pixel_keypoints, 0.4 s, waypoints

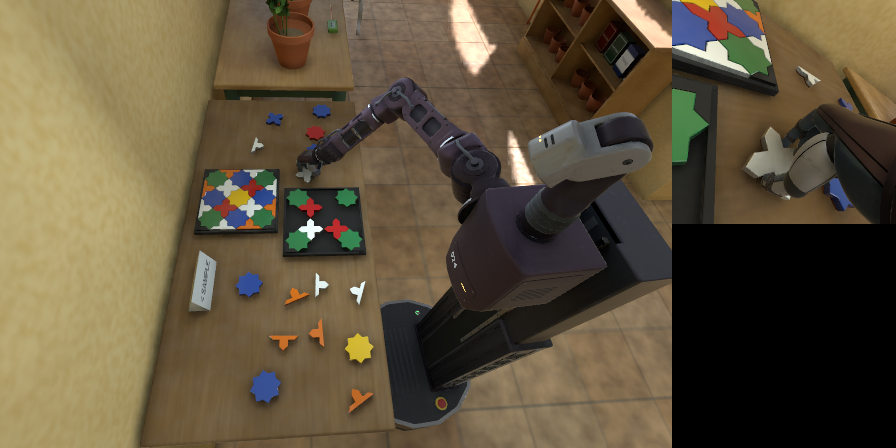R -104 -177 1242, -6 52 85, -81 -52 26, 22, tips 13 15 105, 12 62 106, 5 36 62, -8 34 55, -18 33 50. Base. Camera 979, 6 -53 -85

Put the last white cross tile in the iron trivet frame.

R469384493472424496467419492t502526492i503474492m500500495r500500497l501500497 B500500500
